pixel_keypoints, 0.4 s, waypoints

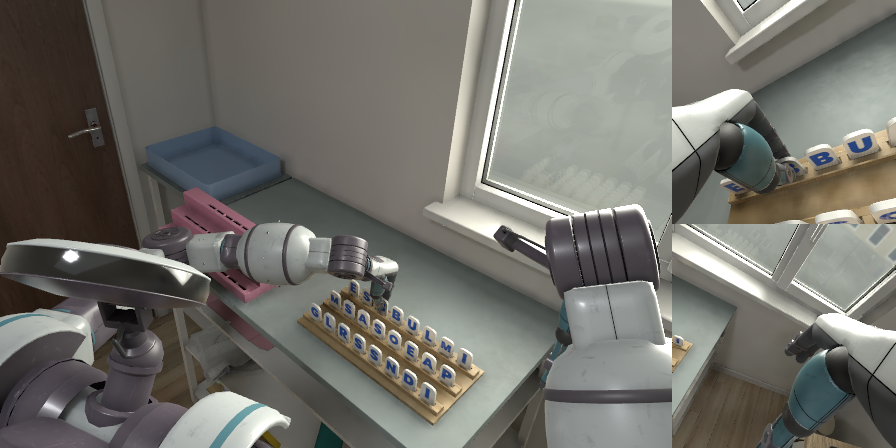R 323 169 660, -1 84 54, 81 -31 50, 119, tips 21 -14 152, 30 130 154, 6 130 155. L 118 196 1299, 5 80 60, -55 52 -65, 0, tips 21 -47 154, 24 -69 156, 8 -54 93. Camera 1738, 1 -85 -53

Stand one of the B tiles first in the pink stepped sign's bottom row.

R773585500t500500500i500500500m500500500 L546541485543601483547591487t502481493i503517492m500500493
